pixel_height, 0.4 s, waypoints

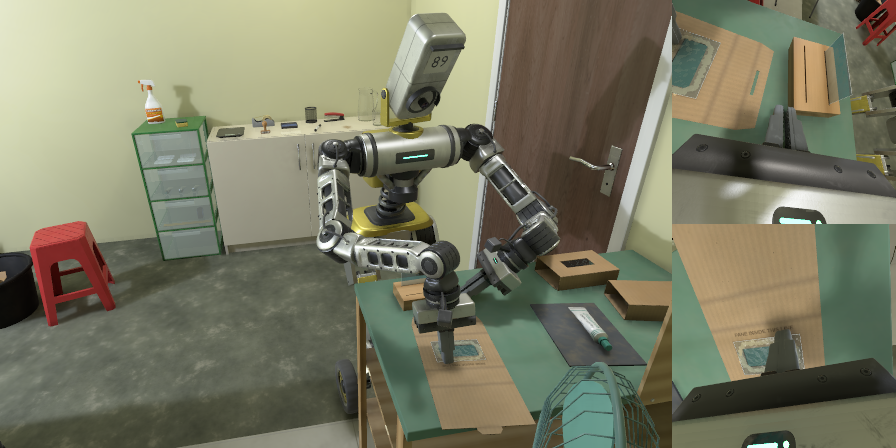R 201 623 656, 11 98 -17, -99 10 -8, 0. L 280 599 833, -71 70 5, -4 -12 99, 5. Base. Camera 638, -2 44 90, 100 4 0

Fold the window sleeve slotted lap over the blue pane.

R446360000501500500501 L455297035500500500502 B500500500
